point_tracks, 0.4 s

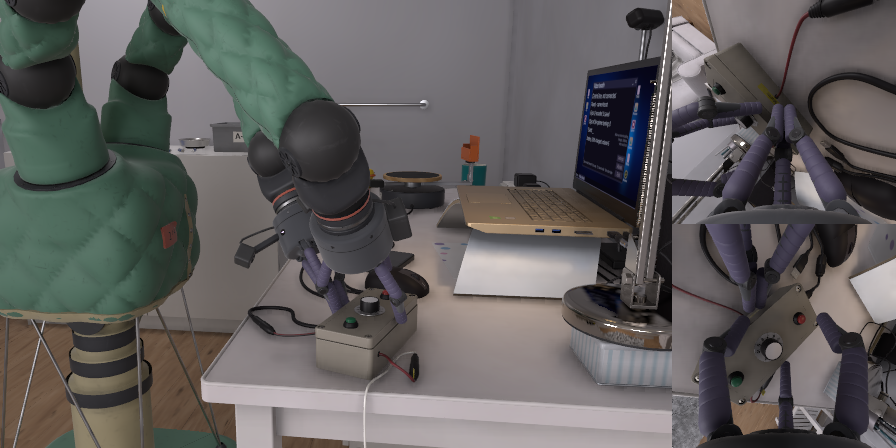R 48 89 693, 26 69 68, 36 -72 59, 83. L 6 111 728, 38 87 -30, -56 48 67, 2. Camera 300, 0 -98 -22
0: (350.5, 229.1, 0.611)
1: (360.0, 329.1, 0.662)
2: (386.3, 263.1, 0.723)
10: (305.6, 227.4, 0.764)
11: (334.7, 310.8, 0.736)
12: (344.3, 304.5, 0.721)

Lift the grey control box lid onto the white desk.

0: (349.8, 216.5, 0.608)
1: (360.9, 313.0, 0.664)
2: (383.8, 256.5, 0.716)
10: (306.2, 228.7, 0.765)
11: (335.8, 311.9, 0.735)
12: (344.5, 306.1, 0.722)
